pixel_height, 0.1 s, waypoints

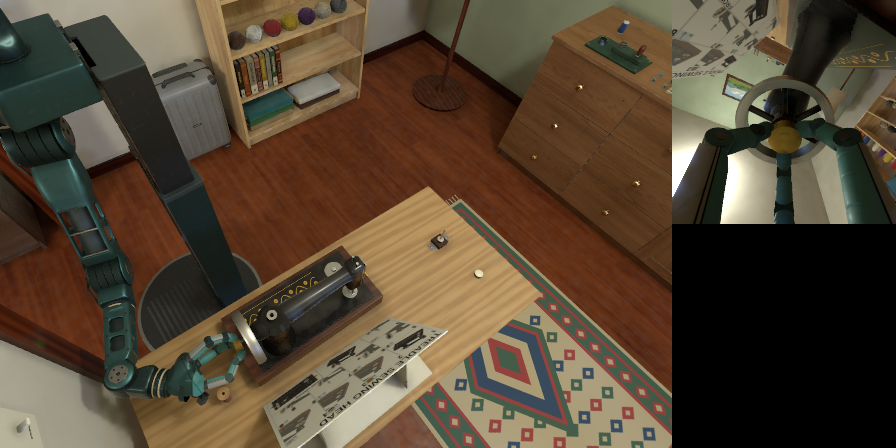R -206 912 257, 82 0 58, -58 -9 81, 29, tips 0 -22 152, 21 12 151, -20 11 151. Base. Camera 1113, 2 84 55, 100 -3 0

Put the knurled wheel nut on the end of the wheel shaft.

R237343201505500503486t501523488i468482479m532487480
